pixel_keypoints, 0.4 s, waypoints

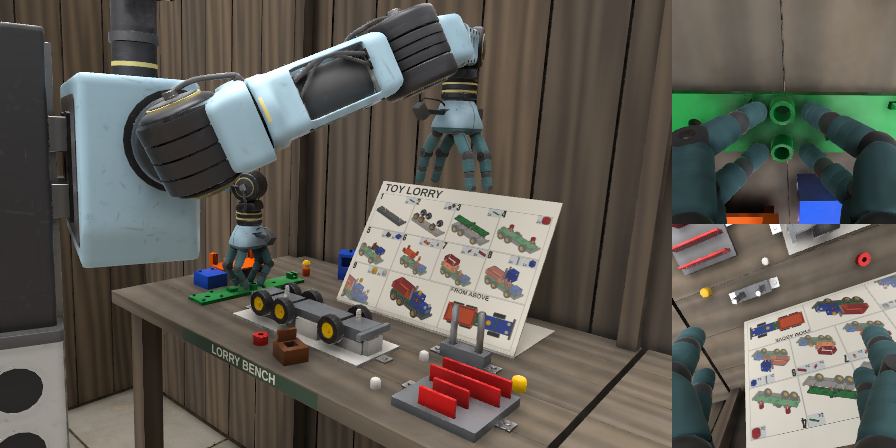R 203 -78 948, -4 98 18, -49 -17 85, 112, tips 19 -66 131, 19 66 131, -19 66 131, -19 -66 131. L -205 131 1265, -4 98 18, -71 10 -70, 24, tips 19 20 131, 19 -20 131, -19 -20 131, -19 20 131. Base. Camera 389, 4 -98 -18

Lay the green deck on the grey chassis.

R620327500 L413507500407583504418581496t500492500i500508500m500506500r500492500 B500500500
